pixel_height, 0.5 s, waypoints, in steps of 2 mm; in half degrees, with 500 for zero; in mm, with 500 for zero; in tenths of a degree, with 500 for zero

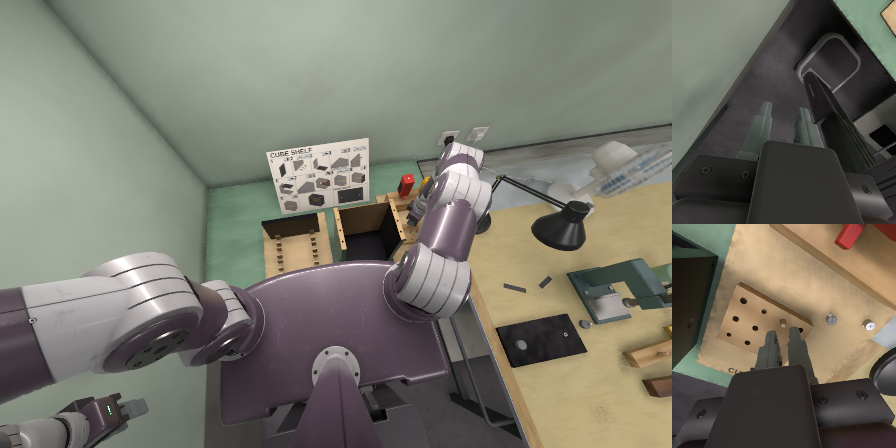R 325 957 450, 0 100 1, 65 -1 76, 14. L -394 582 -136, -1 100 -1, 77 1 64, 30. Base. Camera 1847, 0 91 42, 100 0 0

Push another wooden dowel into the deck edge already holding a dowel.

R409224427500537500500 L129415632 B500500500
